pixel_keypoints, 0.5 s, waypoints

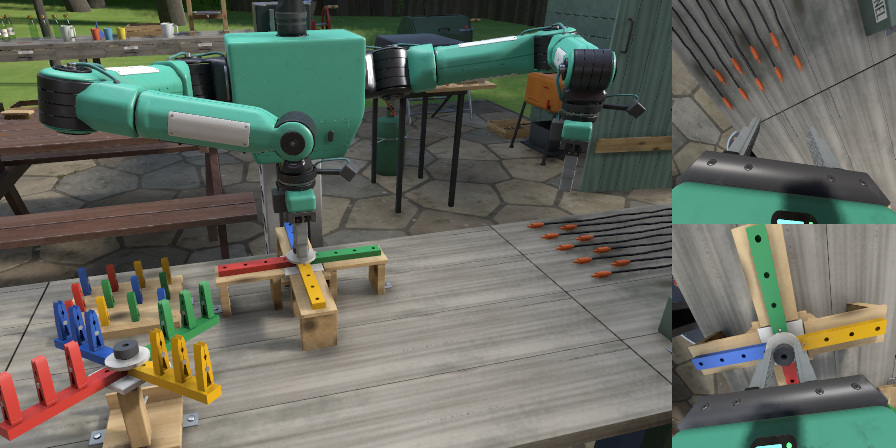R -65 40 939, 2 90 44, 20 43 -88, 29. L 457 -91 1006, 1 89 45, -42 41 -81, 68. Base. Camera 566, -1 -90 -44

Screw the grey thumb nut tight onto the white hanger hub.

R461441500468529482459533517 L740341500 B500500500
